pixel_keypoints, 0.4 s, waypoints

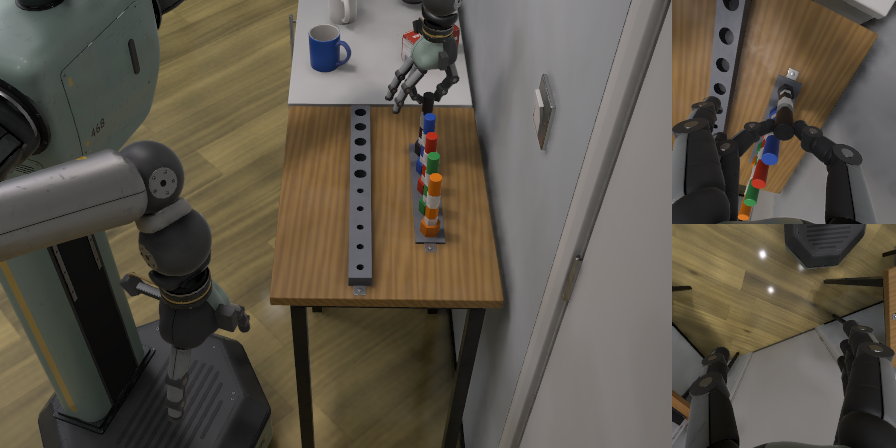R -171 178 1006, 1 69 73, 35 -68 64, 126, tips 0 -75 145, 23 74 147, 0 74 147, -23 74 147. L 193 -266 1619, -2 69 73, 97 -17 19, 17, tips 0 19 144, 23 -78 145, 0 -17 146, -23 -77 145. Base. Camera 1156, -1 -69 -73

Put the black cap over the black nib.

R353619500340773500392639500 L597243507595315506586317507t500487495i500500500m500520491r500500500 B500500500
